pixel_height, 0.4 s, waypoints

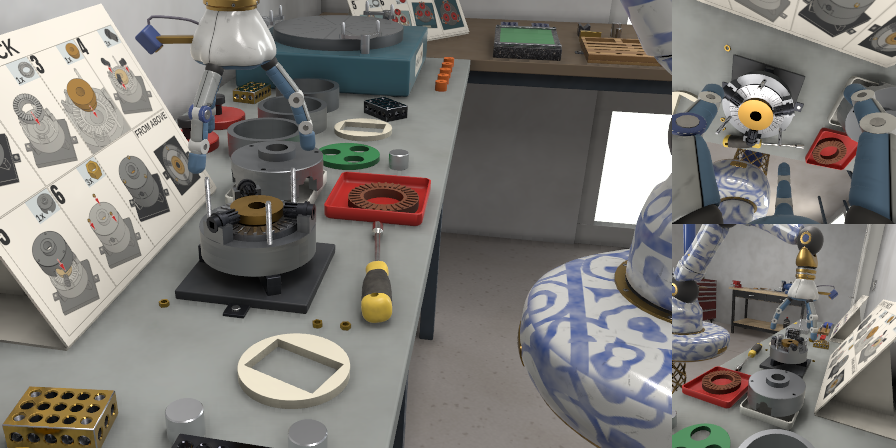R -112 276 816, -1 100 0, 43 1 90, 142, tips 0 -80 146, 69 40 147, -69 40 147. Base. Camera 426, 0 42 91, 100 0 0

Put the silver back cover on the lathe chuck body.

R267106144501450500499t500498500i502501500m498501500 B500500500
